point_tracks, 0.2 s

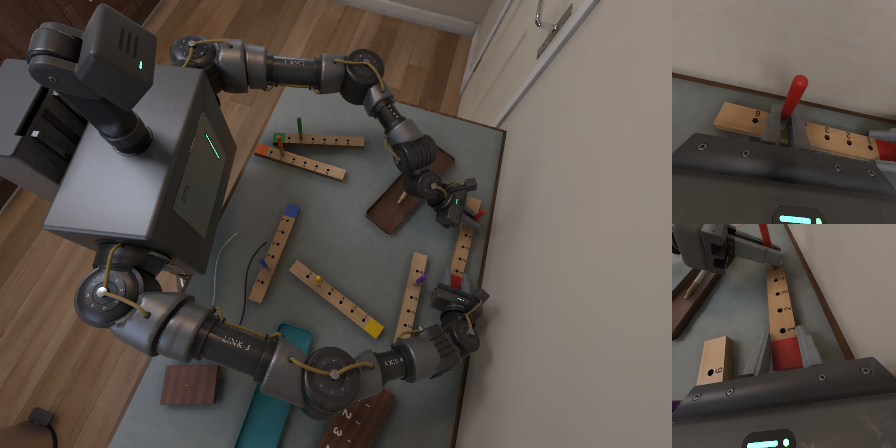R 317 138 870, 29 -55 79, 93 35 -10, 34. L 379 -7 902, 80 44 41, -31 88 -35, 11. Base. Camera 869, 4 -35 -93
0: (454.9, 309.2, 0.775)
1: (444.9, 271.3, 0.872)
2: (464.8, 278.7, 0.867)
10: (444.4, 199.9, 0.852)
11: (472.3, 225.5, 0.896)
12: (474.2, 215.7, 0.907)
base: (0.000, 0.000, 0.000)

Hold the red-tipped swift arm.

0: (454.7, 309.3, 0.777)
1: (446.6, 272.4, 0.874)
2: (462.8, 278.6, 0.870)
10: (444.5, 200.5, 0.854)
11: (472.6, 224.4, 0.900)
12: (473.9, 218.0, 0.907)
